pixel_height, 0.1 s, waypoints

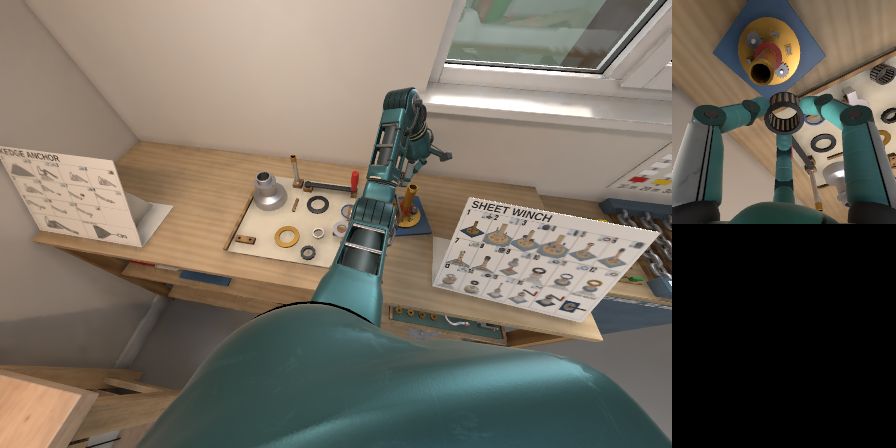R 209 494 516, -1 100 -2, -93 -1 -36, 37, tips 0 -26 152, 23 14 152, -23 13 152. Base. Camera 704, 0 83 56, 100 0 0

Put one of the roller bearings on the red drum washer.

R413177205501507499486t500508497i490494496m511493495 B500500500
